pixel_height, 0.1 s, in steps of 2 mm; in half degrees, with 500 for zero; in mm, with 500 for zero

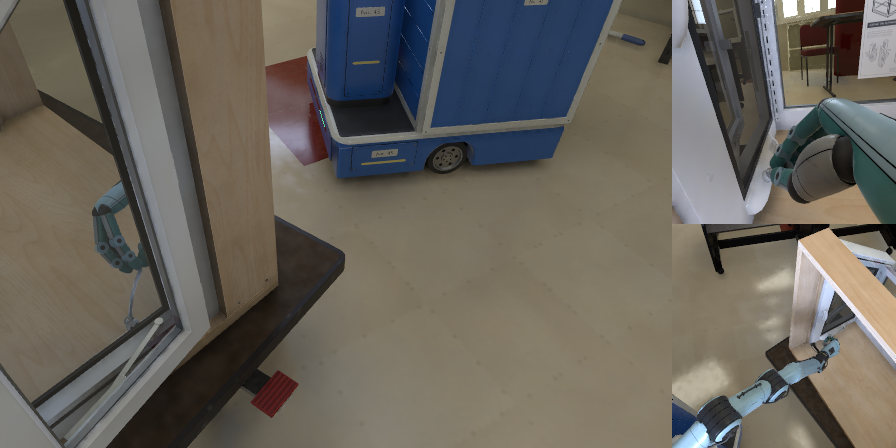R -308 697 593, 27 70 -66, -78 -24 -57, 0, tips 18 50 147, 26 61 148, 5 71 151, -15 61 145, -33 64 130. Camera 1065, 3 71 70, 100 -4 0

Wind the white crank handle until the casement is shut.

R118267198500500500500t498513495i499492497m500487493r500500500l500500500
